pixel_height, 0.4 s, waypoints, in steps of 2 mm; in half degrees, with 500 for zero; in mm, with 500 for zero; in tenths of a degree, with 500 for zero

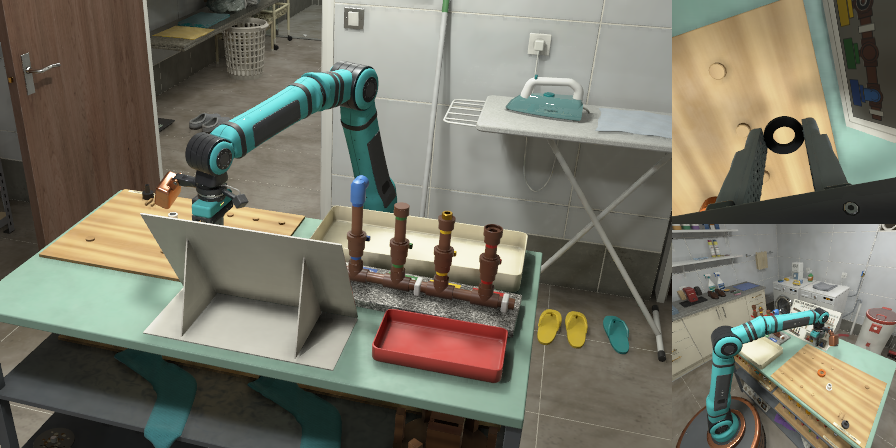R -269 858 1568, -1 100 0, -34 0 -94, 31. Base. Camera 1811, 1 46 89, 100 -2 0

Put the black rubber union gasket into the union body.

R270224517500467500469 B500500500
